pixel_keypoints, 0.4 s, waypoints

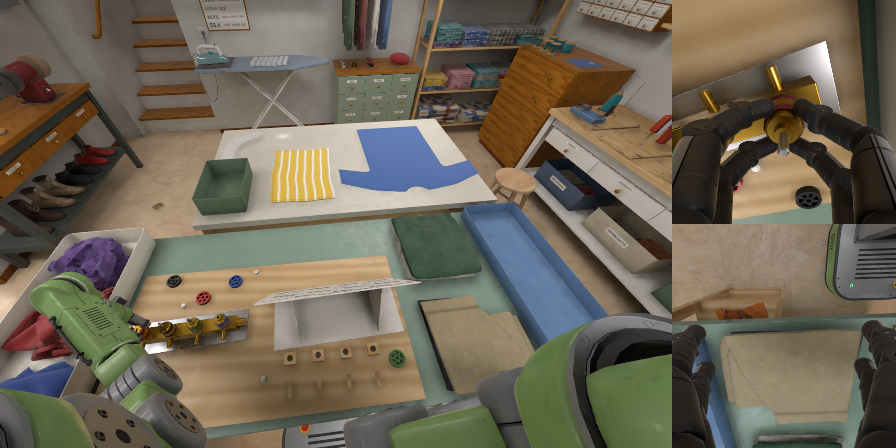R 486 396 535, 0 65 76, -99 8 -7, 126, tips 18 -74 147, 18 74 147, -18 74 147, -18 -74 147. L -594 316 729, 1 65 76, -98 -16 14, 14, tips 19 14 146, 18 -16 146, -18 -12 145, -18 11 146. Base. Camera 850, 0 -65 -76

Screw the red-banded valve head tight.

R766760499751763499688775499i500500500m500500500r500500500 L271636497301653503300663492t499491497i500517493m500511495r500488494 B500500501
